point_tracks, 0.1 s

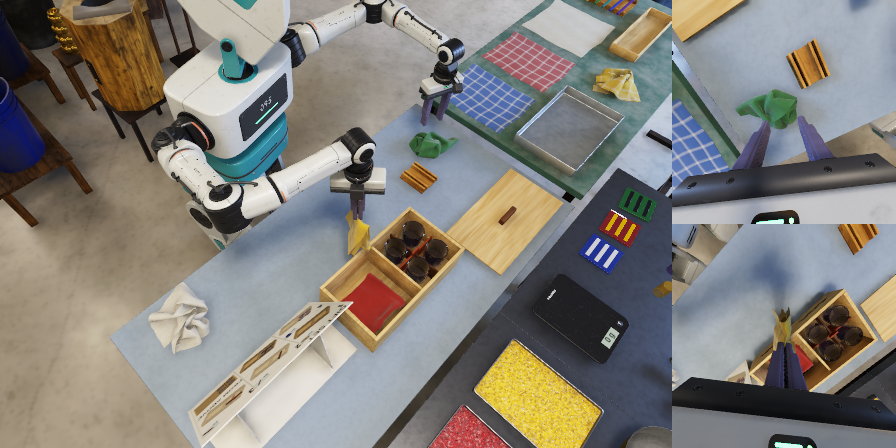R 58 -26 1164, 4 55 84, 100 5 -8, 3. L 324 -356 1497, -3 55 84, -90 35 -26, 52. Base. Camera 1211, 4 -54 -84
0: (357.0, 184.7, 1.064)
1: (352.7, 212.7, 1.165)
2: (361.3, 213.1, 1.163)
10: (439.0, 89.2, 1.396)
11: (421.8, 120.7, 1.487)
12: (439.8, 114.6, 1.506)
base: (0.000, 0.000, 0.000)

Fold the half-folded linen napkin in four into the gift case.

0: (360.3, 190.0, 1.051)
1: (356.9, 218.3, 1.152)
2: (364.5, 219.2, 1.149)
10: (439.0, 89.3, 1.396)
11: (421.8, 120.8, 1.487)
12: (439.8, 114.6, 1.506)
